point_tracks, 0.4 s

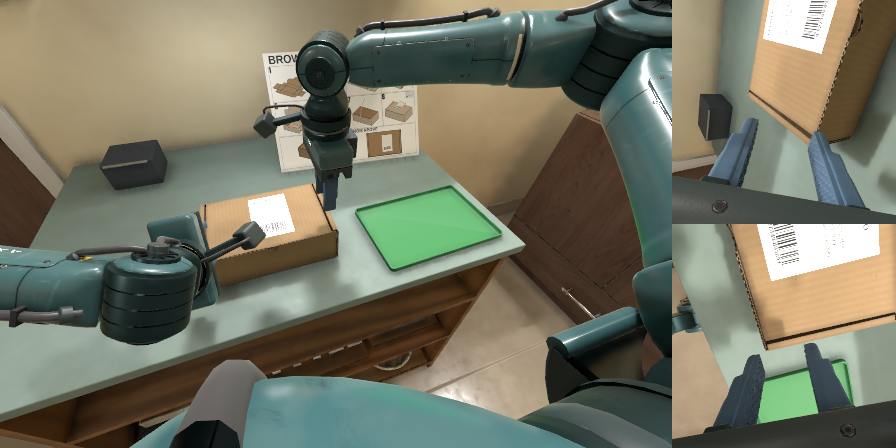R -18 -51 490, -3 68 73, -31 -70 64, 36. L -204 32 433, -25 -13 96, 18 97 18, 46. Base. Head -18 45. Camera 463, 0 -71 -71
0: (324.8, 130.6, 0.403)
1: (329.5, 204.6, 0.472)
2: (320.3, 184.1, 0.509)
10: (180.7, 265.1, 0.318)
11: (208.3, 263.9, 0.439)
12: (196.9, 223.4, 0.427)
base: (0.000, 0.000, 0.000)
head: (-0.316, 0.785)

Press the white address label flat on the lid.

0: (370.3, 111.2, 0.401)
1: (369.7, 191.0, 0.466)
2: (354.7, 166.8, 0.511)
10: (88.1, 233.1, 0.308)
11: (144.4, 255.4, 0.425)
12: (133.8, 211.2, 0.424)
head: (-0.313, 0.785)
